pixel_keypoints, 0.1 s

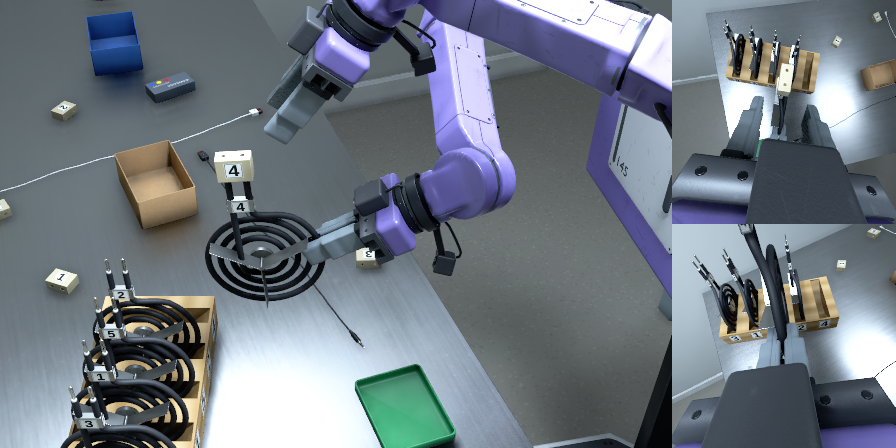R -26 28 1126, -87 37 32, 0 -65 76, 8. L -56 -116 984, -58 62 53, 0 -65 76, 44. Base. Camera 1029, 0 -76 -65

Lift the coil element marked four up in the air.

R567478500478541502478524497 L510216502 B500500500
